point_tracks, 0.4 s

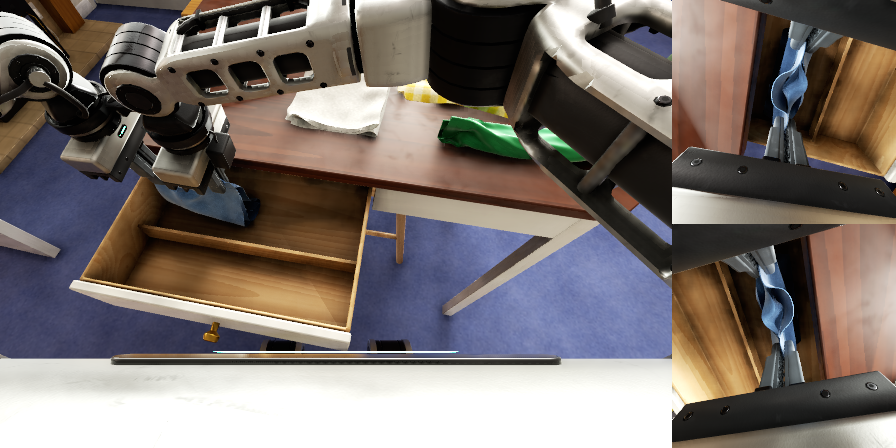R -182 -64 475, -5 36 93, 17 -92 36, 4. L -281 -78 483, 9 38 92, -17 92 -36, 3. Base. Head 0 62. Camera 1182, 0 -47 -88
0: (186.2, 132.7, 0.364)
1: (215.1, 188.5, 0.471)
2: (219.9, 175.2, 0.480)
10: (95.8, 121.1, 0.373)
11: (154.4, 179.8, 0.479)
12: (160.1, 167.2, 0.488)
base: (0.000, 0.000, 0.000)
head: (0.000, 1.082)

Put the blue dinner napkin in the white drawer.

0: (182.9, 161.4, 0.366)
1: (214.6, 205.8, 0.477)
2: (219.2, 190.7, 0.484)
10: (92.4, 148.7, 0.374)
11: (153.8, 196.3, 0.484)
12: (159.1, 182.3, 0.491)
head: (0.000, 1.080)
